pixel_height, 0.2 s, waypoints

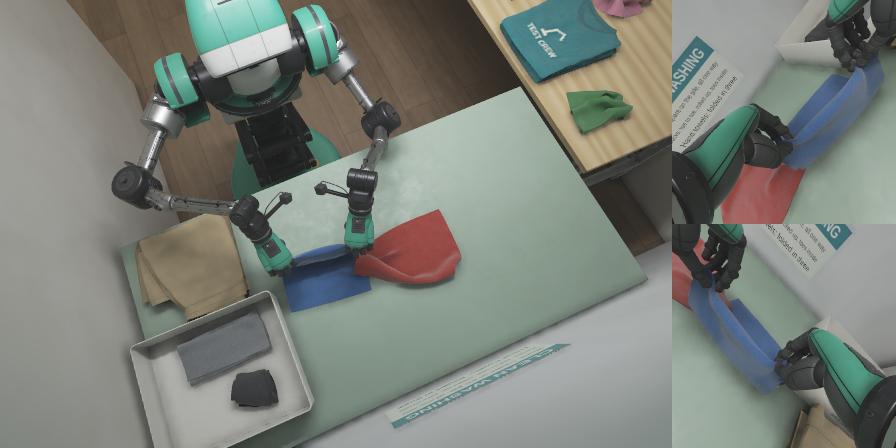R -159 1088 218, 3 100 -4, 57 -5 -82, 0, tips 20 48 121, 25 59 127, 4 53 123, -12 50 122, -27 53 109. L 21 1086 266, -1 100 -6, 7 6 100, 0, tips 18 -44 122, 23 -60 126, 4 -58 125, -13 -53 122, -28 -55 109. Base. Camera 1206, -2 96 29, 100 2 0

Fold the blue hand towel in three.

R283250118500501500500t499524486i495477490m501495497r500501500l500501500 L347233120500502500500t502473486i497520492m501510495r500500500l500499500 B528500500
